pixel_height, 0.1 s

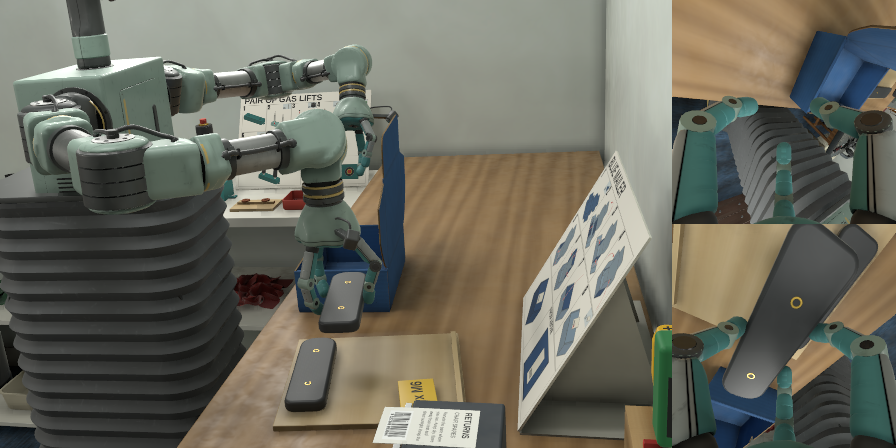R -45 465 1102, 0 100 0, -99 0 12, 66, tips 0 -50 146, 31 19 146, -32 19 146. L 1 411 1696, -7 87 -49, 65 -34 -68, 62, tips 0 39 147, 34 -19 147, -33 -19 147. Base. Camera 583, -3 30 95, 100 9 0

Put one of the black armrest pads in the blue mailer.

R316275127500504501485t500517498i496489498m504489498 L353164172500500500501t500500500i500500500m500500500 B500500500
